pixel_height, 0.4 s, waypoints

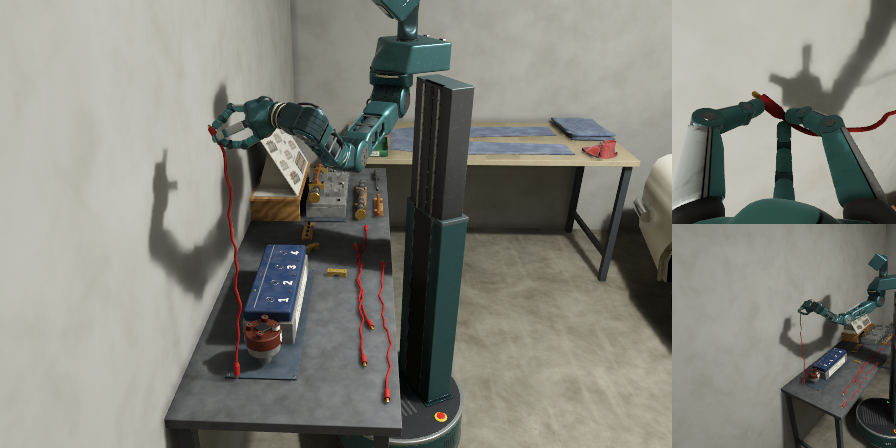R -282 410 1297, -89 43 14, 21 67 -71, 21, tips 0 -35 152, 9 5 152, -9 5 152. Base. Camera 1069, 0 44 90, 100 1 0

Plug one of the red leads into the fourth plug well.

R222125691481495515485t500500500i486492492m514491492 B500500500
